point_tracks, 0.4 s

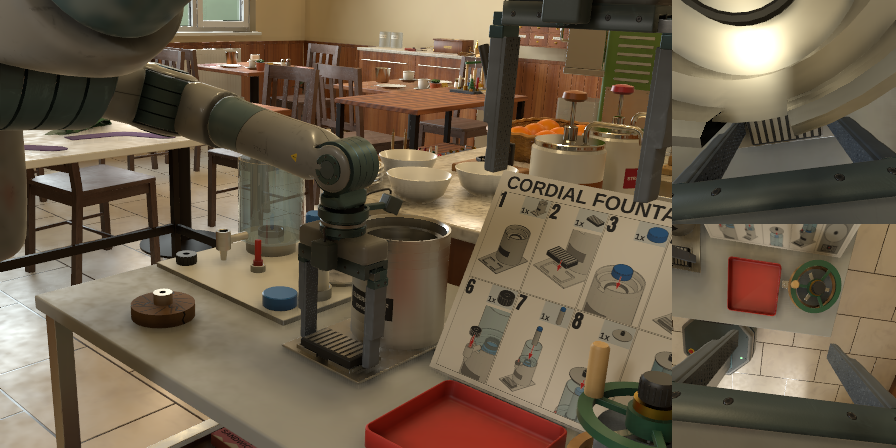R 198 -46 643, -4 96 28, 72 22 -66, 128. L 4 169 1071, -3 96 29, 70 23 -67, 114. Base. Camera 1290, 3 -96 -28
0: (583.9, 25.2, 0.609)
1: (492.0, 155.8, 0.692)
2: (651.8, 186.1, 0.594)
10: (340.6, 262.3, 1.036)
11: (372.2, 357.8, 1.026)
12: (305.7, 326.3, 1.116)
base: (0.000, 0.000, 0.000)

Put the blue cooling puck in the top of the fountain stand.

0: (583.9, 25.0, 0.609)
1: (491.9, 155.6, 0.692)
2: (651.7, 186.0, 0.594)
10: (334.0, 246.6, 1.035)
11: (365.7, 342.1, 1.025)
12: (299.5, 311.9, 1.115)
